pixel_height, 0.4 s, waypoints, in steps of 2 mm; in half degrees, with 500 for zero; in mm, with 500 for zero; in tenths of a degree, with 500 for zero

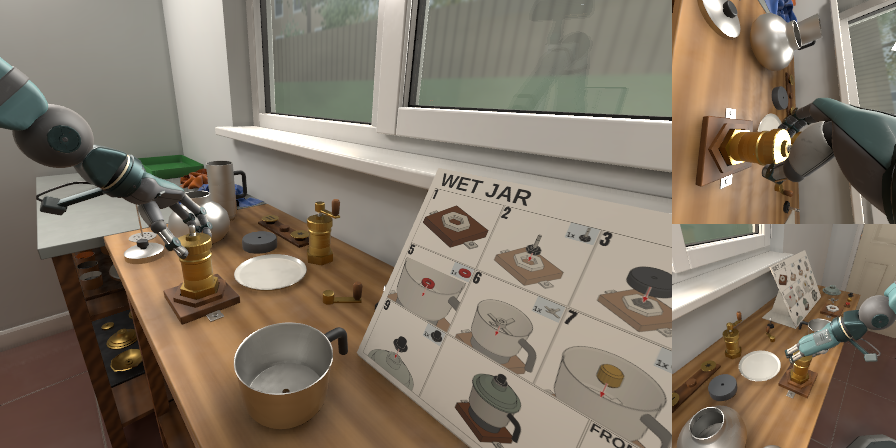R -244 242 525, 49 87 -4, 11 -1 99, 55, tips 14 11 124, 24 81 126, 6 81 126. Base. Camera 1152, 1 36 93, 100 -2 0

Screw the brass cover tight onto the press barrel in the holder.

R192240455530579560482t502515499i499492499m500493498 B500500500
